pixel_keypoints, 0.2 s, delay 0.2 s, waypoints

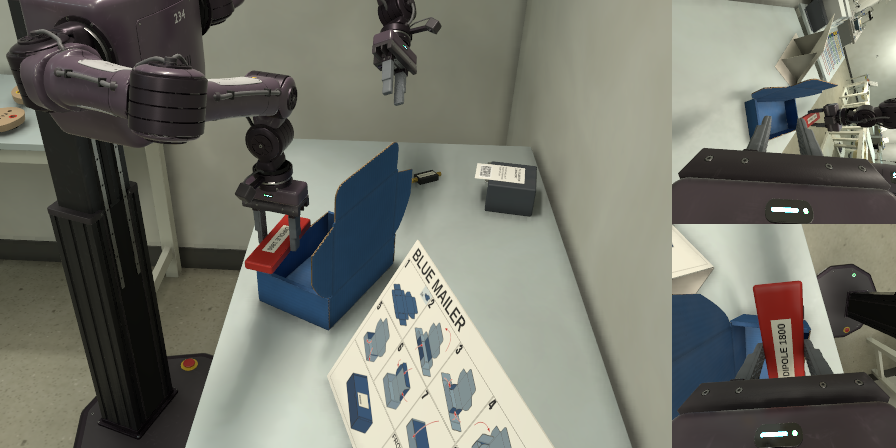R -105 29 1301, 3 85 53, -92 -18 34, 54. L 119 -269 1461, -7 93 -36, -56 -34 -76, 36. Base. Camera 1702, 0 -84 -55

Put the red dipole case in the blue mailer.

R482435558499522554471510556 L558233498549296499563315499 B500500500
